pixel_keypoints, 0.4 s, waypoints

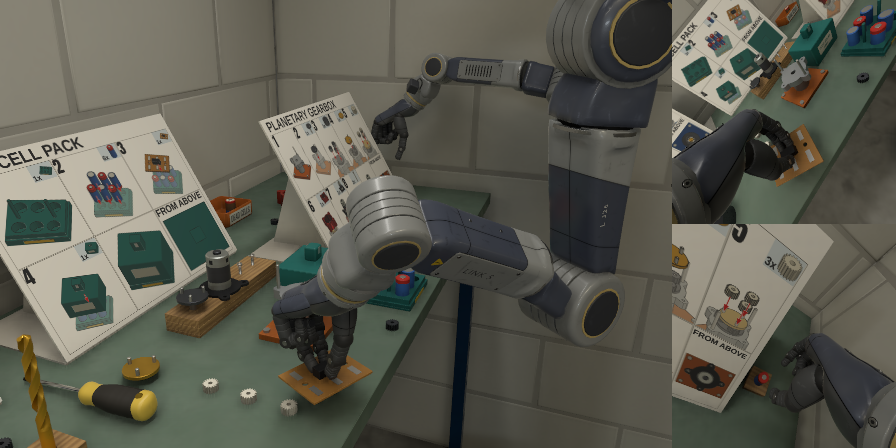R 130 -176 1431, -2 96 28, -89 -14 43, 24, tips 15 20 124, 15 74 125, 6 44 74, -10 40 66, -21 39 59. L -14 163 673, 1 94 34, 65 25 -72, 9, tips 15 -35 124, 24 -59 125, 7 -59 125, -10 -43 56, -22 -42 51. Base. Camera 439, -1 -94 -34

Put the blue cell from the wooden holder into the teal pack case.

R552334507557408508543406505t500500500m500500499r500500499l499500500 L486566500493710505483699495t501485494i499507497m499508496r500501500l500500500 B500500500
